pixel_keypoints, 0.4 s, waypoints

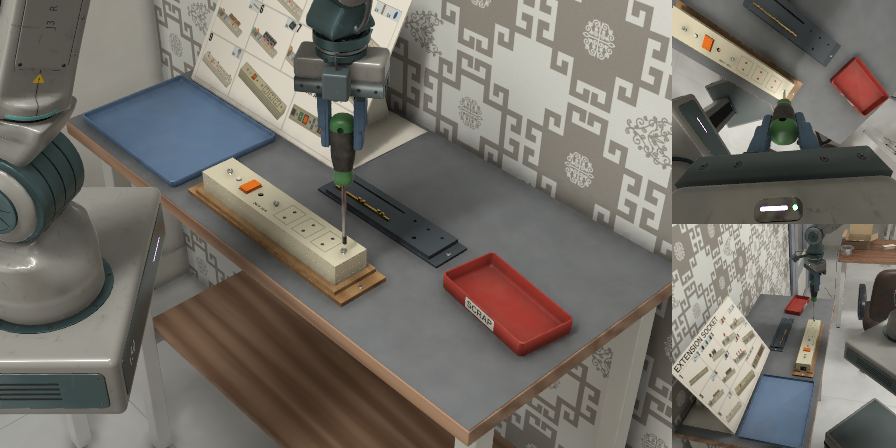R 9 -111 1339, 1 80 60, 98 11 -17, 31. Base. Camera 951, -1 -80 -60

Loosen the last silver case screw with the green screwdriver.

R507243499500357508514381491 B500500500
